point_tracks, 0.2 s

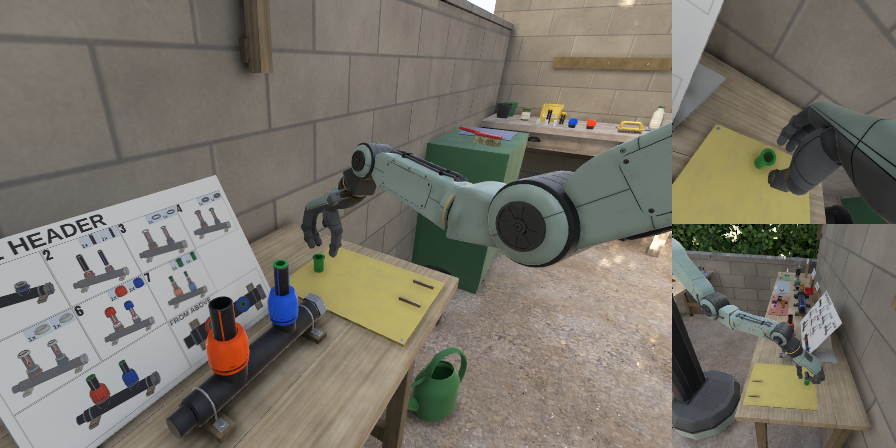R -30 52 843, -2 90 43, -70 -32 64, 43, tips 20 25 149, 31 87 150, 8 87 150, -13 48 80. Base. Camera 475, 2 -90 -43
0: (322.9, 198.2, 0.792)
1: (331.6, 248.9, 0.823)
2: (314.1, 239.6, 0.863)
3: (0.020, 0.025, 0.149)
4: (0.031, 0.087, 0.150)
5: (0.008, 0.087, 0.150)
6: (-0.013, 0.048, 0.080)
base: (0.000, 0.000, 0.000)

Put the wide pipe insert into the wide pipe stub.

0: (319.7, 207.3, 0.794)
1: (328.6, 257.5, 0.825)
2: (311.3, 247.7, 0.866)
4: (0.030, 0.087, 0.150)
5: (0.008, 0.086, 0.150)
